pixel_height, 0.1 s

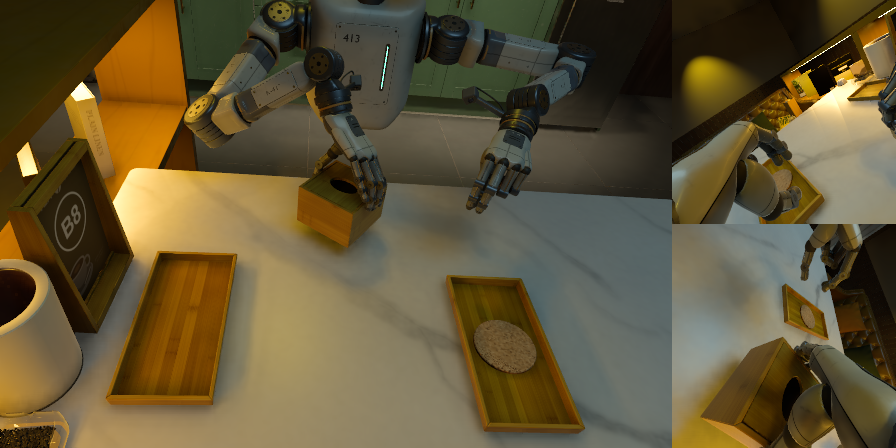R 61 526 710, -21 95 -21, 82 6 -57, 96, tips 14 -15 120, 21 118 115, 4 116 119, -12 115 116, -28 110 98. L 284 481 637, -29 86 -41, 29 49 82, 34, tips 15 -22 124, 23 -71 125, 6 -72 125, -10 -40 66, -21 -39 60. Camera 628, 6 65 75, 100 -9 0

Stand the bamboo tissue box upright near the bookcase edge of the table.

R339183108500502500500t498516503i500495502m500493502r500496501l500502500 L475201147500500500501t500500500i500500500m500500500r500500499l500500499
